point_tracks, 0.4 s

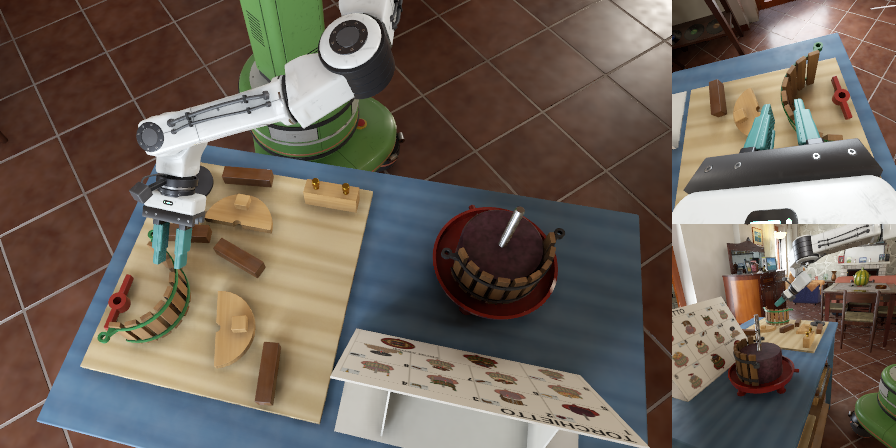R -298 62 949, -16 96 23, -97 -20 17, 30. Base. Camera 1014, -5 -47 -88
0: (175.1, 192.5, 0.922)
1: (182.1, 260.3, 0.945)
2: (156.6, 254.4, 0.954)
base: (0.000, 0.000, 0.000)

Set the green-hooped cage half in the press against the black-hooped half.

0: (174.0, 202.1, 0.924)
1: (181.0, 269.5, 0.948)
2: (155.7, 263.6, 0.957)
